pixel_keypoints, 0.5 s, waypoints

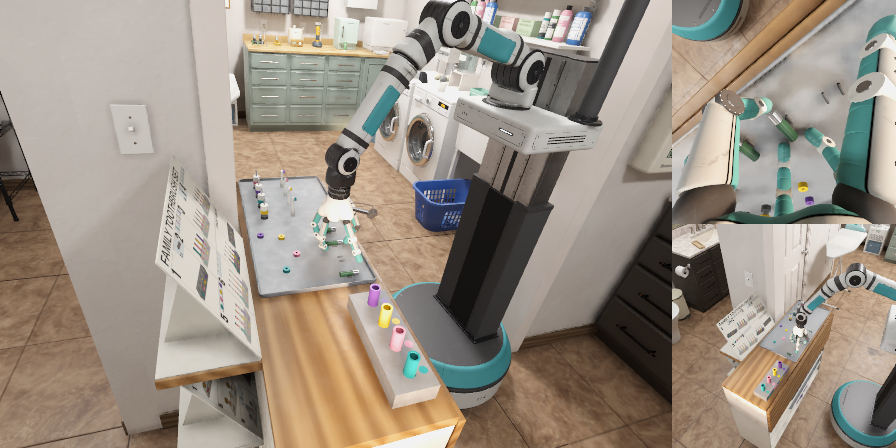R -6 48 1081, -9 84 53, -95 8 -29, 57, tips 0 -36 147, 111 -36 131, 21 29 146, -21 29 147, -113 -37 129. Base. Camera 632, 9 -84 -53

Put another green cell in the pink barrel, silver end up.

R501469500507523499486525502t500508500i501499498m496494500r504494500l500500500 B500500500
